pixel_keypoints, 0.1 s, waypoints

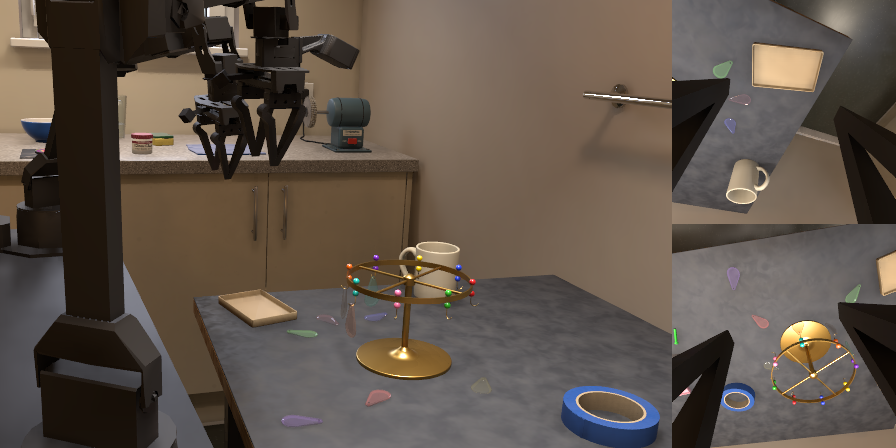R -84 -89 890, -3 96 26, -42 -25 87, 66. L -174 -88 1118, 3 95 31, -43 -27 86, 66. Camera 436, 5 -97 -23

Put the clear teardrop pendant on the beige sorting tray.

L393350498420450493429461508
